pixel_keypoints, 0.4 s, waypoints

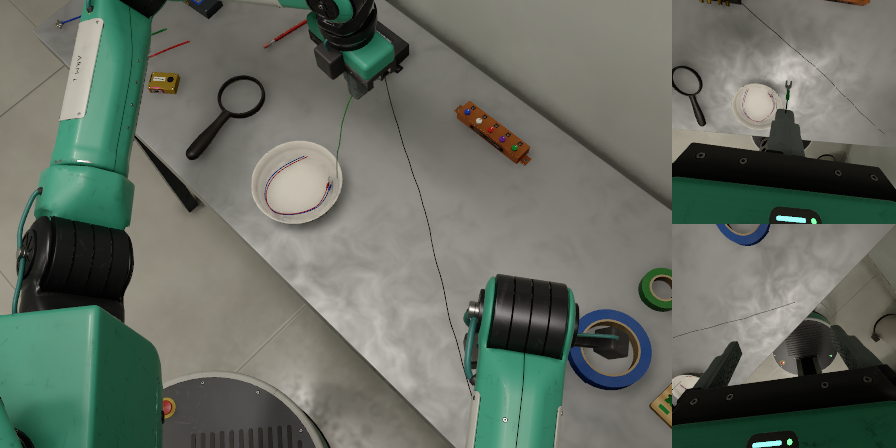R 188 163 821, 10 38 92, 8 92 -39, 110. L 29 -182 951, 11 38 92, 65 67 -36, 0. Camera 1062, -10 -38 -92

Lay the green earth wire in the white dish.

R674674500652629500671796500 L467176520484271518476256518
